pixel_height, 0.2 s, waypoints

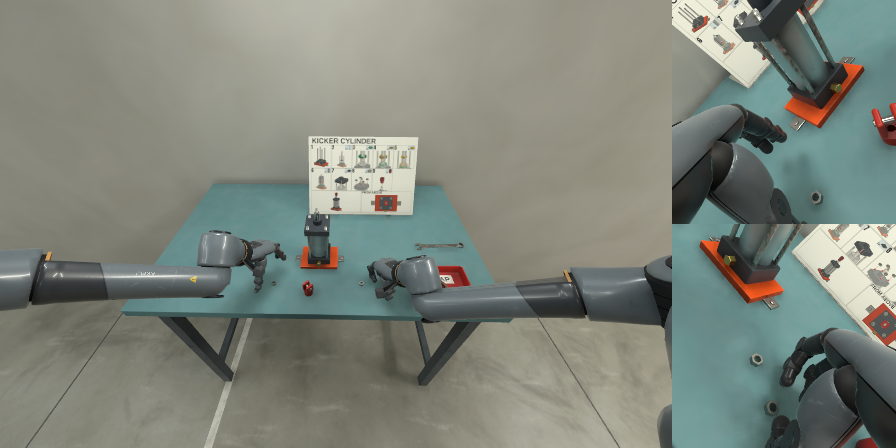R 131 617 405, -1 100 -1, -30 0 95, 16, tips 17 23 108, 26 69 109, 6 44 75, -13 41 66. L -193 570 432, 0 100 0, -36 0 -93, 96, tips 17 11 122, 29 -105 124, 6 -105 125, -13 -41 66. Base. Head 0 42. Camera 634, 0 67 74, 100 0 0

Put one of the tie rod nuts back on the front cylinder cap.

R378290000500500500500t500500500i500500500m500500500r500500500 L269269064t500500500i500501501m500500500r500500499 B500500500 E500500
